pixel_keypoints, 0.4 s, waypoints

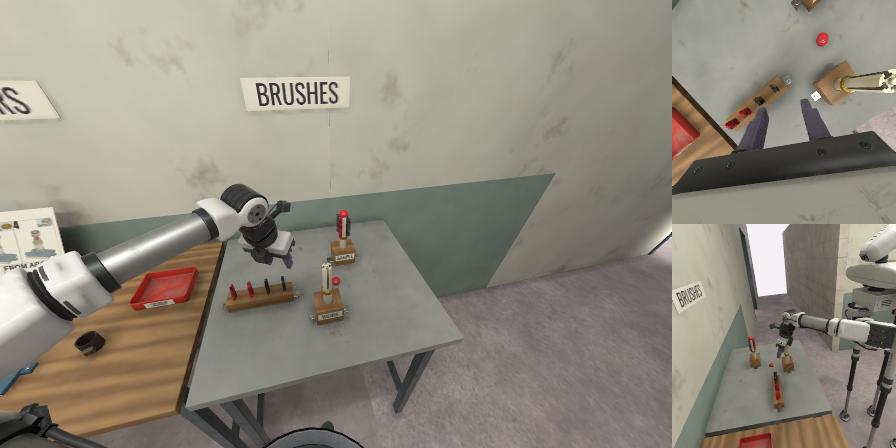R -149 99 588, 8 59 80, 97 14 -20, 46. Base. Camera 629, 0 -81 -59

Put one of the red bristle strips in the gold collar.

R403526614402573550426570584
